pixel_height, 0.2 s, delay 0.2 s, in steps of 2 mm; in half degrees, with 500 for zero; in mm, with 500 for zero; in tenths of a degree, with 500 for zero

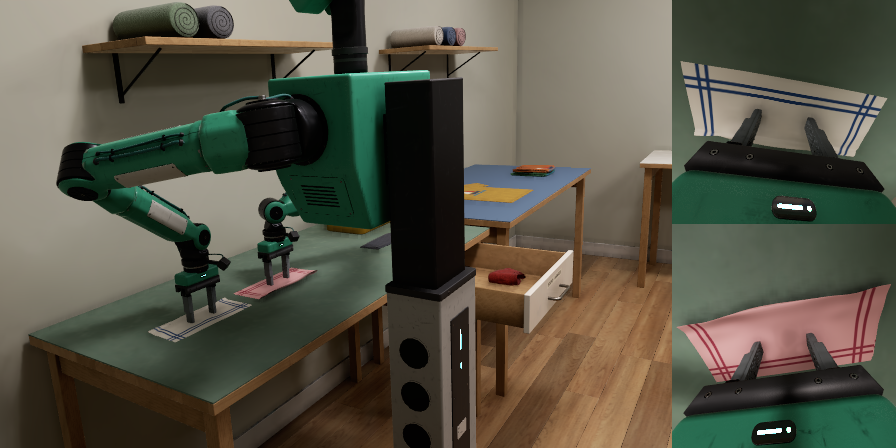R -210 570 1703, 0 100 -1, -57 0 -82, 65. L -388 572 1451, 0 100 -1, -58 -1 -81, 65. Base. Camera 1387, -1 24 97, 100 6 0

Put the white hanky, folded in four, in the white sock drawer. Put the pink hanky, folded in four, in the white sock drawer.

R277279405500500500500 L201314405500501500500 B500500500
